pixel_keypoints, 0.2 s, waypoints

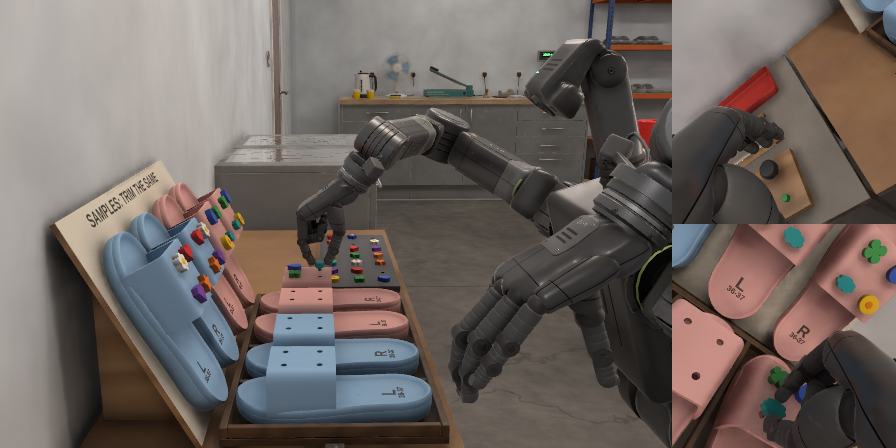R -28 58 1140, 0 97 23, -100 1 -1, 5, tips 16 33 124, 15 61 125, 7 44 67, -10 42 60, -21 40 54. L 163 122 537, 0 97 24, 100 -1 2, 96, tips 15 12 123, 21 -106 124, 4 -106 125, -13 -107 122, -28 -104 102. Base. Camera 432, 0 -97 -24

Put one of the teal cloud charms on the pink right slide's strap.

R483455503489556503478557503t500504499i501496499m500500500r500500500l500500500 L708510501767721500627723500 B500500500
